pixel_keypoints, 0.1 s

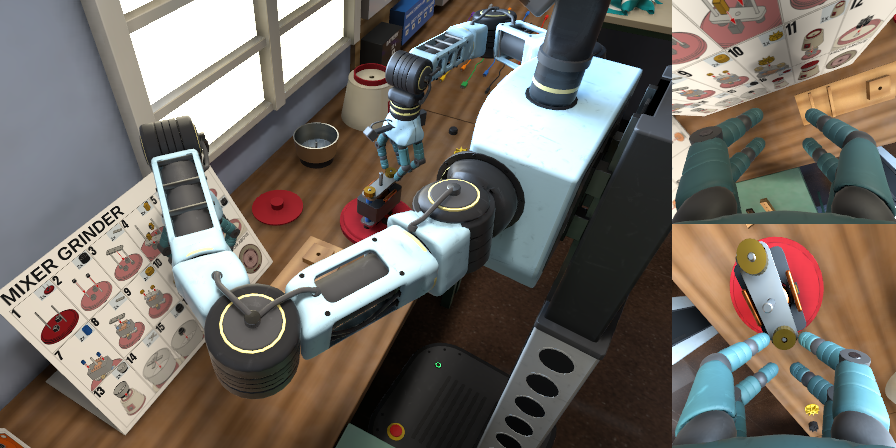R 135 -124 1088, 0 71 71, -52 -60 61, 29, tips 18 -22 131, 19 23 131, -19 14 129, -19 -14 129. L -214 53 820, 1 71 70, 76 -46 46, 43, tips 19 30 131, 19 -30 131, -19 -29 131, -19 30 131. Base. Camera 815, 0 -71 -70

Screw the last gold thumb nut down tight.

R561339506569414513544406498t500500500i500500500m500507502r500493502 L352465500386532501350562499t500500500i500500500m500501500r500500500 B500500500
